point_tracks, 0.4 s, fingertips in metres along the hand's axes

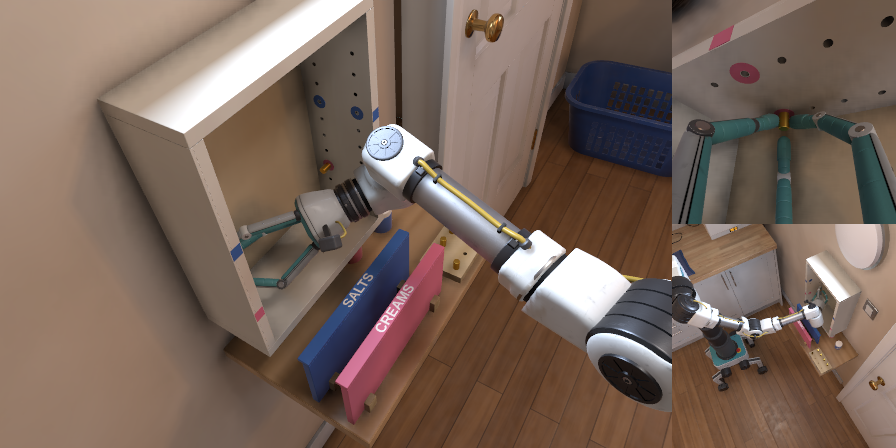R -168 70 742, -88 47 8, -47 -88 5, 16, tips 0 -12 200, 9 7 200, -16 9 200. Base. Camera 759, -10 -69 -72
0: (291.2, 232.2, 0.732)
1: (225.4, 281.9, 0.741)
2: (214.1, 260.4, 0.742)
3 thumb: (0.000, -0.012, 0.200)
4 index: (0.009, 0.007, 0.200)
5 middle: (-0.016, 0.009, 0.200)
base: (0.000, 0.000, 0.000)

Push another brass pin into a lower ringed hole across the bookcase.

0: (290.2, 232.8, 0.731)
1: (223.7, 281.5, 0.740)
2: (213.6, 262.2, 0.741)
3 thumb: (0.000, -0.009, 0.200)
4 index: (0.010, 0.000, 0.199)
5 middle: (-0.017, 0.010, 0.200)
